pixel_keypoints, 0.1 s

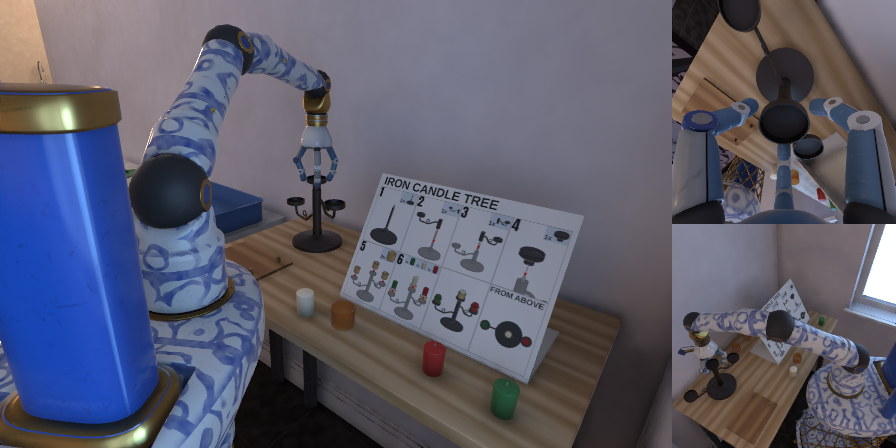R -55 -129 1167, -2 93 37, 90 18 -40, 66, tips 0 -41 147, 35 20 146, -35 20 147. Base. Camera 511, 1 -93 -37

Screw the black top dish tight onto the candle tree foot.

R480367500463431483496431517t500499500i500500500
